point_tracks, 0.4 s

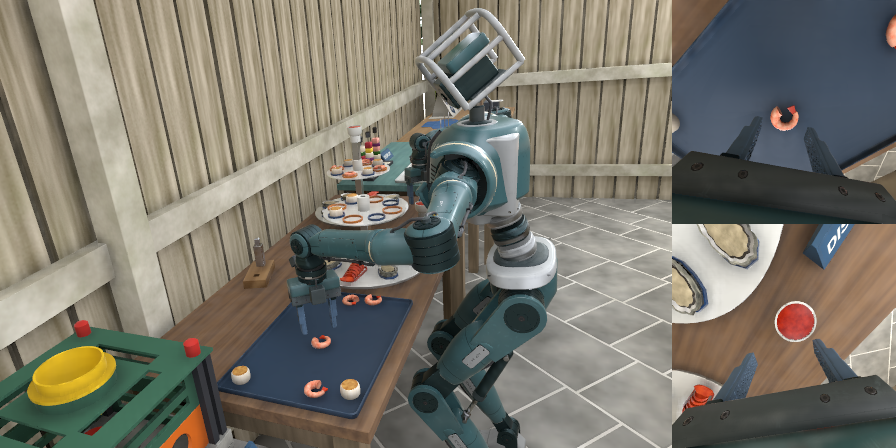R 315 -94 1822, 9 94 34, 92 -21 34, 78. L -40 231 1137, 10 93 35, 96 -19 22, 59. Base. Camera 1446, -10 -93 -35
0: (419.6, 165.7, 1.781)
1: (409.1, 200.1, 1.805)
2: (431.9, 195.0, 1.839)
10: (311.5, 277.0, 1.095)
11: (334.1, 319.6, 1.146)
12: (300.9, 327.6, 1.128)
base: (0.000, 0.000, 0.000)

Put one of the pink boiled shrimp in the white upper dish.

0: (419.6, 165.7, 1.782)
1: (409.1, 200.2, 1.805)
2: (431.9, 195.1, 1.839)
10: (311.4, 278.9, 1.095)
11: (333.9, 321.4, 1.147)
12: (300.7, 329.5, 1.129)
